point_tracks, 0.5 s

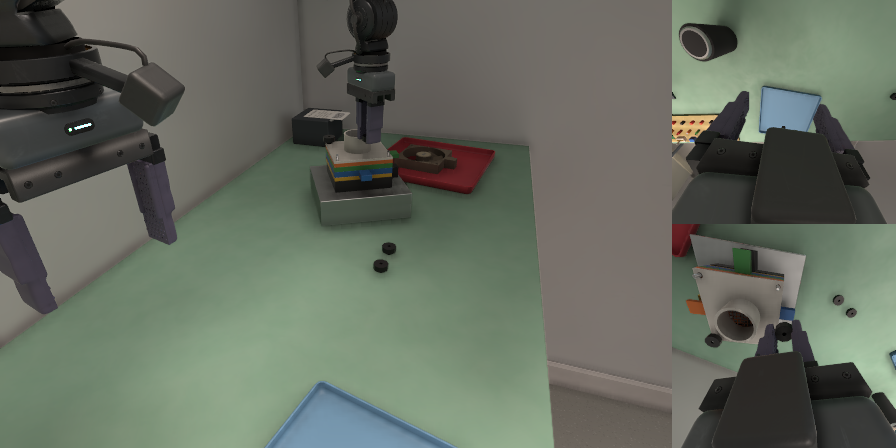R 65 -177 845, 1 87 49, 47 43 -77, 24. L -182 25 337, 2 87 50, 53 -43 73, 94. Base. Camera 453, -2 -87 -50
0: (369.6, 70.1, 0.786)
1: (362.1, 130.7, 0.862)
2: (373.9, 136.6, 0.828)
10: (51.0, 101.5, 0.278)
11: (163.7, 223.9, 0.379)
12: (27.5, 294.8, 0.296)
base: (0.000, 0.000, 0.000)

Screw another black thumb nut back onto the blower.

0: (376.7, 50.8, 0.873)
1: (370.4, 109.5, 0.934)
2: (379.6, 109.9, 0.930)
10: (50.7, 99.6, 0.277)
11: (163.5, 222.7, 0.378)
12: (27.1, 293.2, 0.295)
